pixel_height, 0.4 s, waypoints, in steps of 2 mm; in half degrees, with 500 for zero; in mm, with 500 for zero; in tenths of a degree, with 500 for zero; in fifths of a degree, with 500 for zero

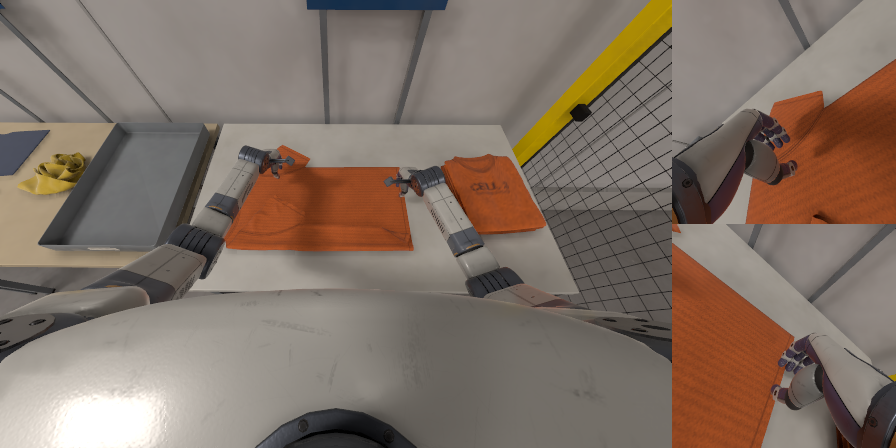R 243 695 500, 1 100 3, 0 -3 100, 30, tips 15 25 124, 21 69 125, 4 69 125, -13 70 122, -28 72 109. L -229 698 590, 0 100 6, -1 6 -100, 29, tips 15 -25 125, 21 -69 125, 4 -69 126, -13 -70 122, -27 -72 109. Base. Head 0 63. Camera 1578, 0 89 45, 100 0 0

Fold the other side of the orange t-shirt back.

R399184444499500501499t500500500i500500500m500500500r500501500l500500500 L277167444496500500501t500500500i500500500m500500500r500500500l500500500 E500499
